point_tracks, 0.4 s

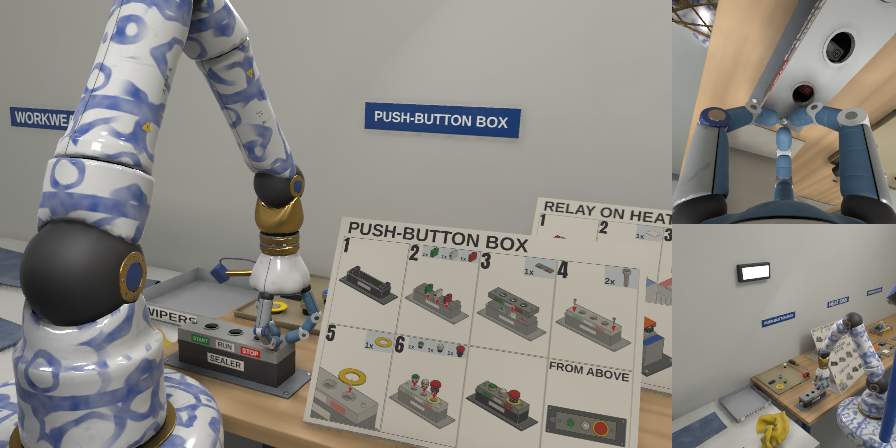R -87 185 955, -2 97 24, 41 -21 89, 15, tips 0 -16 133, 13 8 133, -13 8 133. Base. Camera 468, 3 -97 -23
0: (278.8, 267.9, 0.927)
1: (273.8, 345.6, 0.940)
2: (284.6, 337.0, 0.971)
3: (0.000, -0.016, 0.133)
4: (0.013, 0.008, 0.133)
5: (-0.013, 0.008, 0.133)
base: (0.000, 0.000, 0.000)

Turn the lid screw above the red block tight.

0: (279.3, 268.0, 0.927)
1: (283.2, 345.8, 0.940)
2: (275.6, 337.1, 0.970)
3: (0.000, -0.015, 0.133)
4: (0.014, 0.008, 0.132)
5: (-0.013, 0.007, 0.133)
